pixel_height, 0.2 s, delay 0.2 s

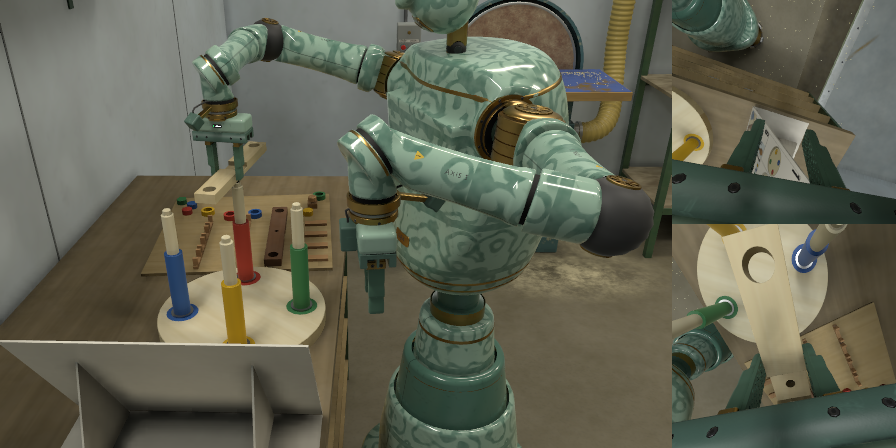R -231 469 1176, 0 100 0, -98 0 22, 41. L 44 475 727, 1 100 -1, 5 -1 -100, 44. Base. Camera 769, -1 45 89, 100 2 0

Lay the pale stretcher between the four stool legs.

R225193300499470500460 L373293294500500500501 B500500500
